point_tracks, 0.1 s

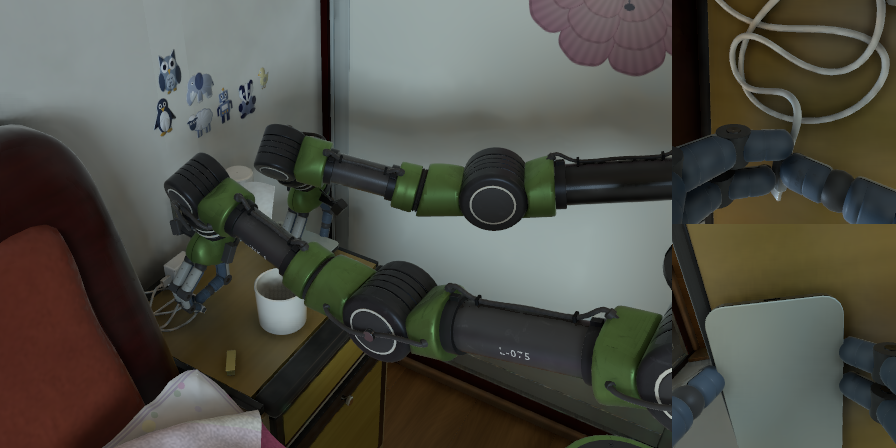R -49 36 1342, -1 82 57, -60 46 -66, 67, tips 0 -44 145, 12 40 146, -12 40 147. L -230 135 1183, -30 90 33, 53 -13 84, 0, tips 0 7 126, 12 -4 132, -12 -11 132. Camera 827, -1 -82 -58
0: (307.9, 187.5, 1.273)
1: (322.9, 231.3, 1.371)
2: (294.0, 253.4, 1.313)
3: (0.000, -0.044, 0.145)
4: (0.012, 0.040, 0.146)
5: (-0.012, 0.040, 0.147)
10: (212.6, 240.4, 1.143)
11: (198.9, 303.9, 1.191)
12: (190.5, 306.6, 1.175)
13: (0.000, 0.007, 0.126)
14: (0.012, -0.004, 0.132)
15: (-0.012, -0.011, 0.132)

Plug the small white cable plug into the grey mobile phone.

0: (307.8, 187.4, 1.272)
1: (320.5, 232.7, 1.365)
2: (296.6, 251.2, 1.318)
3: (0.000, -0.017, 0.140)
4: (0.012, 0.020, 0.143)
5: (-0.012, 0.020, 0.143)
10: (219.1, 240.8, 1.145)
11: (192.9, 299.0, 1.193)
12: (182.7, 298.4, 1.179)
13: (0.000, -0.004, 0.119)
14: (0.012, 0.008, 0.123)
15: (-0.012, 0.001, 0.124)
